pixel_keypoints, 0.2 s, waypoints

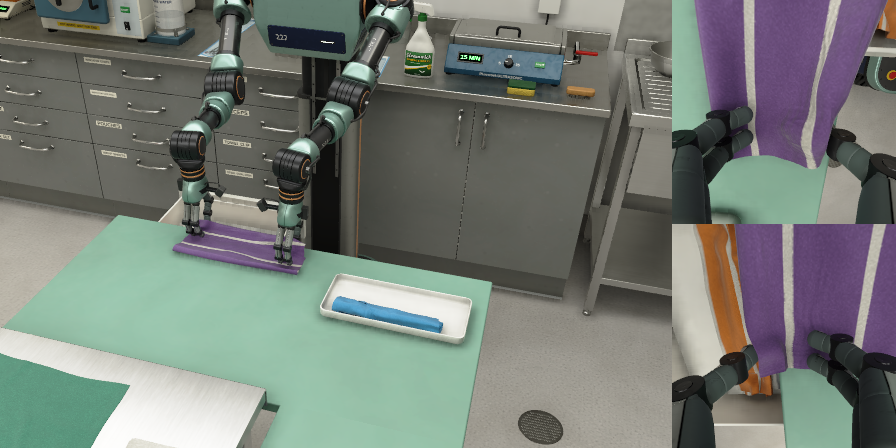R -346 2 1839, 3 82 58, -30 56 -77, 42, tips 0 -30 145, 12 29 147, -12 28 147. L -113 66 1745, -5 85 53, 29 -49 82, 56, tips 0 37 145, 12 -35 146, -12 -36 146. Base. Camera 1884, 1 -84 -55

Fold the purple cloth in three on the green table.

R360441501371491500362508503t500502500i500499500m500498500 L454475502460525503448551500t500500500i500499500m500499500 B500500500
